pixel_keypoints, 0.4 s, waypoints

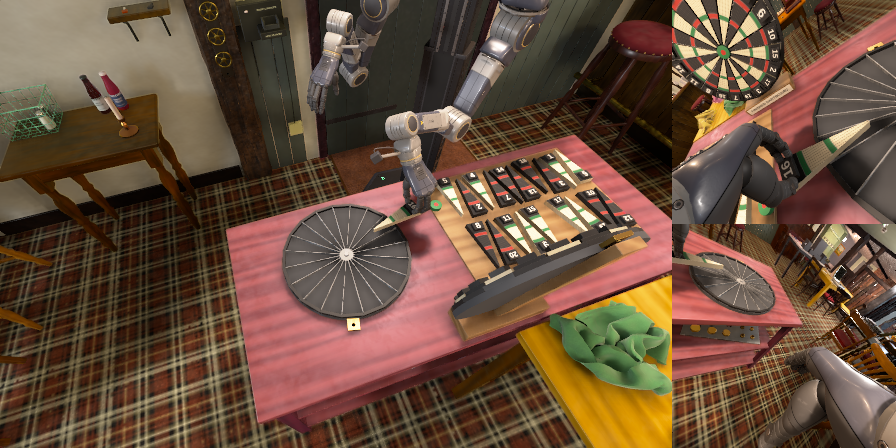R -27 -428 1163, 3 58 82, -50 72 -49, 96, tips 15 -12 123, 21 106 124, 4 106 125, -13 107 122, -28 104 102. L 229 -57 997, 3 57 82, -52 -69 50, 26, tips 16 -26 124, 24 -67 125, 6 -67 125, -10 -43 56, -22 -42 51. Base. Camera 887, -3 -58 -82

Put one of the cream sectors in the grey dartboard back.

R490267500500303500483329500 L564432526555467520563476529t502478493i498513496m499511496r500500500l500500500 B500500500
